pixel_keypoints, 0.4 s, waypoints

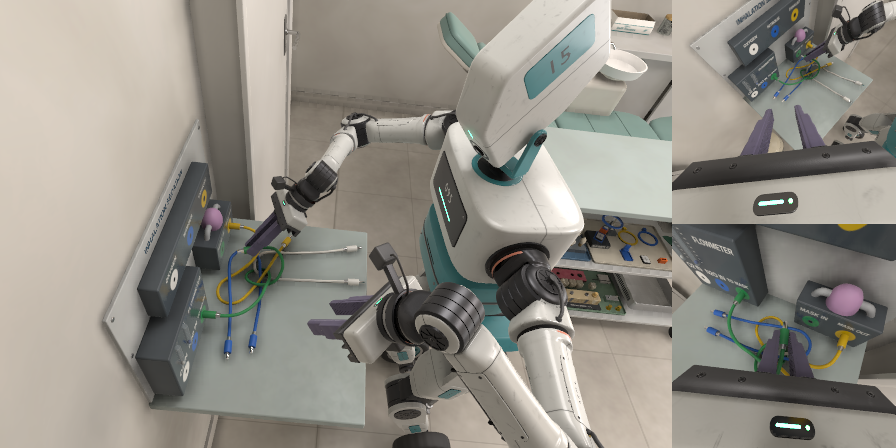R -211 59 1122, -68 66 32, -30 -65 70, 16. L -13 148 707, -54 17 82, 67 -50 54, 40. Base. Camera 996, 10 -67 -74

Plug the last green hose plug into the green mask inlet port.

R442499526412540541413532532 L536637500 B500500500
